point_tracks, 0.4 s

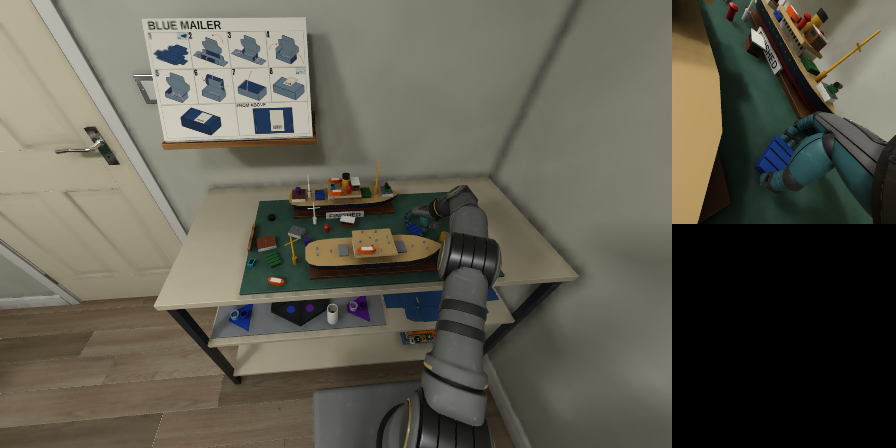R 274 15 888, 1 73 69, -58 -56 60, 46, tips 13 9 104, 17 68 105, 3 68 105. Base. Head -5 44. Camera 645, 0 -72 -69
0: (421.8, 200.1, 0.806)
1: (421.4, 232.9, 0.868)
2: (406.8, 222.0, 0.908)
3: (0.013, 0.009, 0.104)
4: (0.017, 0.068, 0.105)
5: (0.003, 0.068, 0.105)
base: (0.000, 0.000, 0.000)
head: (-0.082, 0.760)

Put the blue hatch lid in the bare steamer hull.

0: (420.3, 192.2, 0.775)
1: (418.1, 225.6, 0.841)
2: (406.7, 216.9, 0.873)
3: (0.014, 0.021, 0.104)
4: (0.017, 0.060, 0.104)
5: (0.003, 0.063, 0.104)
head: (-0.083, 0.760)
